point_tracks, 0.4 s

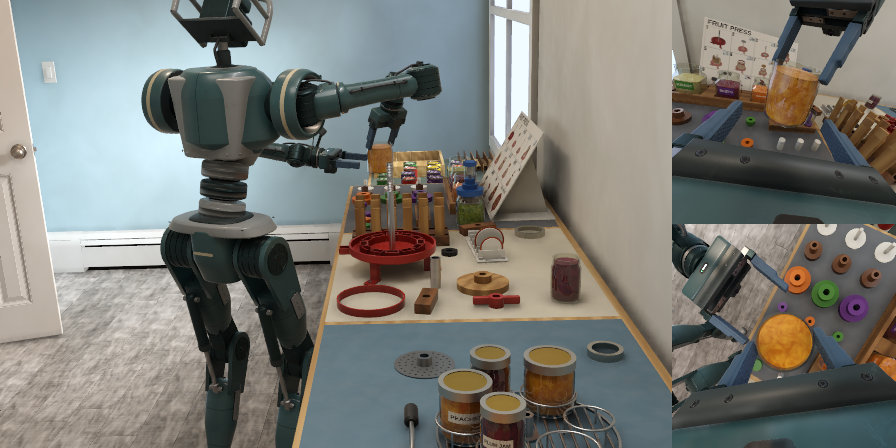R 137 -250 2495, -21 79 58, 80 -20 56, 78. L 76 -197 2539, 97 10 -23, -25 28 -93, 110. Base. Camera 699, -5 -96 -28
0: (388.9, 108.3, 2.426)
1: (367.0, 144.4, 2.468)
2: (391.4, 139.9, 2.523)
10: (322.4, 157.0, 2.566)
11: (354.5, 164.6, 2.478)
12: (363.6, 156.1, 2.599)
base: (0.000, 0.000, 0.000)

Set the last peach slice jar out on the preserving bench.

0: (371.1, 110.7, 2.447)
1: (351.0, 146.4, 2.490)
2: (372.4, 142.1, 2.541)
10: (322.2, 156.8, 2.565)
11: (354.4, 164.4, 2.478)
12: (363.5, 155.9, 2.598)
